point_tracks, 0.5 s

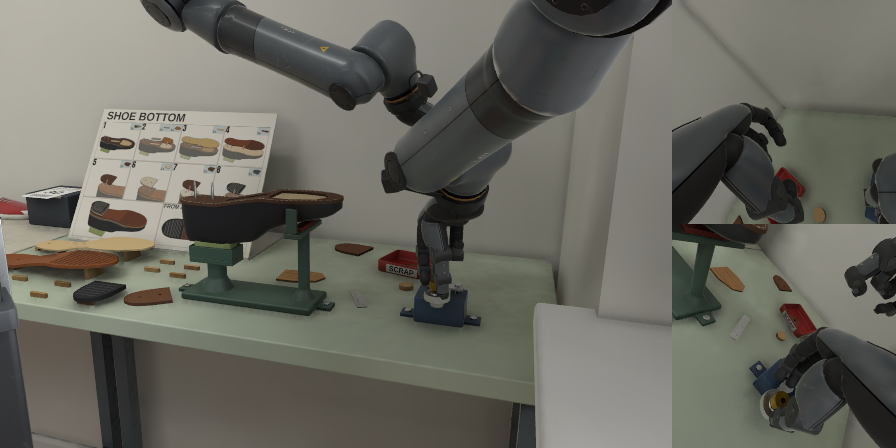R 133 75 779, 0 97 23, 1 -23 97, 32, tips 9 18 124, 25 66 125, 6 67 124, -13 40 67. L 160 -57 876, -1 97 25, -84 13 -53, 26, tips 17 -17 108, 27 -75 109, 6 -43 75, -13 -40 66. Camera 338, 1 -97 -25
0: (436.4, 191.7, 0.751)
1: (435.8, 284.9, 0.754)
2: (429.8, 272.2, 0.805)
3: (0.009, 0.018, 0.124)
4: (0.025, 0.066, 0.125)
5: (0.006, 0.067, 0.124)
6: (-0.013, 0.040, 0.067)
10: (443.9, 106.2, 0.846)
11: (428.4, 187.4, 0.864)
12: (450.5, 184.6, 0.888)
13: (0.017, -0.017, 0.108)
14: (0.027, -0.075, 0.109)
15: (0.006, -0.043, 0.075)
16: (-0.013, -0.040, 0.066)

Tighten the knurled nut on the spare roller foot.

0: (440.3, 195.2, 0.722)
1: (438.3, 290.5, 0.731)
2: (433.0, 279.2, 0.772)
3: (0.017, 0.028, 0.124)
4: (0.025, 0.067, 0.124)
10: (441.9, 105.4, 0.848)
11: (426.5, 186.5, 0.865)
12: (448.8, 183.7, 0.890)
14: (0.026, -0.075, 0.109)
16: (-0.013, -0.041, 0.066)
